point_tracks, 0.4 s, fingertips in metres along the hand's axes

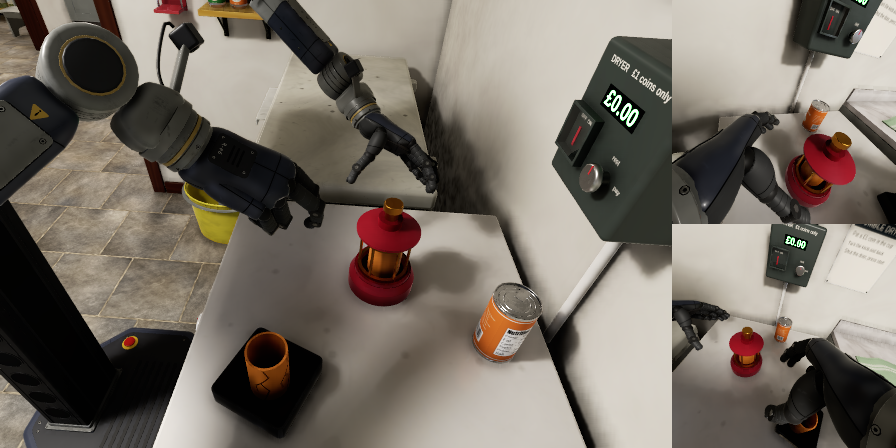R -71 -20 491, 10 46 88, 96 18 -20, 70, tips 15 4 124, 24 89 126, 6 89 126, -10 40 66, -22 39 60. L 99 -69 705, -10 98 -15, -99 -10 4, 96, tips 15 25 115, 21 -119 116, 4 -119 117, -13 -120 113, -27 -114 95. Base. Camera 556, 5 -75 -66
0: (249.6, 146.3, 0.385)
1: (244.4, 201.3, 0.500)
2: (312.0, 213.5, 0.482)
3 thumb: (0.015, 0.004, 0.124)
4 index: (0.024, 0.089, 0.126)
5 middle: (0.006, 0.089, 0.126)
6 ring: (-0.010, 0.040, 0.066)
7 little: (-0.022, 0.039, 0.060)
10: (395.9, 120.8, 0.723)
11: (358.2, 181.3, 0.707)
12: (423.2, 187.4, 0.703)
13 thumb: (0.015, 0.025, 0.115)
14 index: (0.021, -0.119, 0.116)
15 middle: (0.004, -0.119, 0.117)
16 ring: (-0.013, -0.120, 0.113)
17 little: (-0.027, -0.114, 0.095)
base: (0.000, 0.000, 0.000)

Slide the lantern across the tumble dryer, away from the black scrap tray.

done
